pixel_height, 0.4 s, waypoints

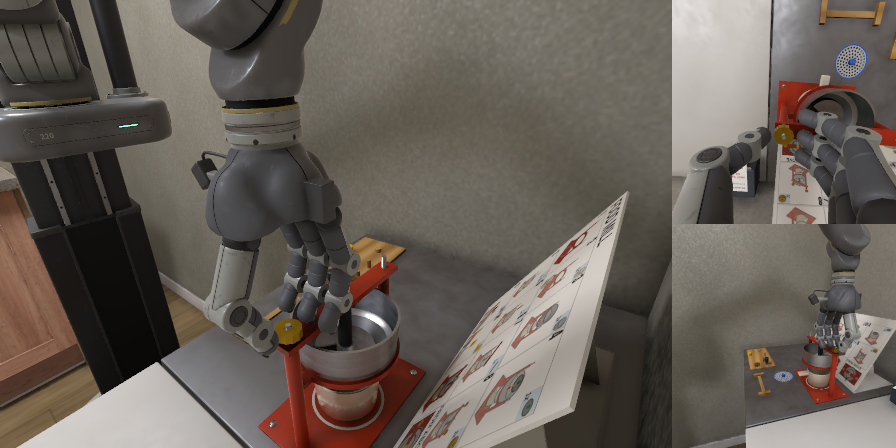R -60 229 289, 0 100 0, 63 0 78, 34, tips 0 -29 176, 30 27 178, 0 28 178, -30 27 178. Base. Camera 426, -2 41 91, 100 5 0

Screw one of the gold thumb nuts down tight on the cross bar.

R286317196501401501501t500499500i500499500m500500500r500499500 B500500500
